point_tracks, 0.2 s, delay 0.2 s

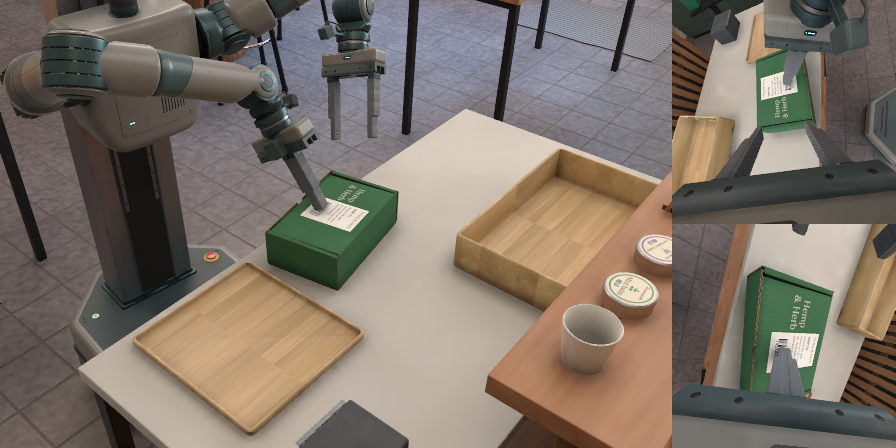R -33 -43 1432, 47 84 29, 73 -17 -67, 0. L 37 -188 1493, 1 100 5, -84 -2 54, 77. Base. Camera 927, -1 -80 -61
0: (288.9, 149.3, 1.397)
1: (314.6, 202.5, 1.439)
2: (321.8, 200.6, 1.425)
10: (352.4, 73.9, 1.488)
11: (333.1, 133.4, 1.520)
12: (373.2, 131.1, 1.467)
base: (0.000, 0.000, 0.000)

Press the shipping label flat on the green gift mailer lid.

0: (274.9, 124.2, 1.368)
1: (294.0, 181.3, 1.425)
2: (316.2, 174.8, 1.383)
10: (352.7, 74.1, 1.488)
11: (333.4, 133.6, 1.519)
12: (373.5, 131.3, 1.467)
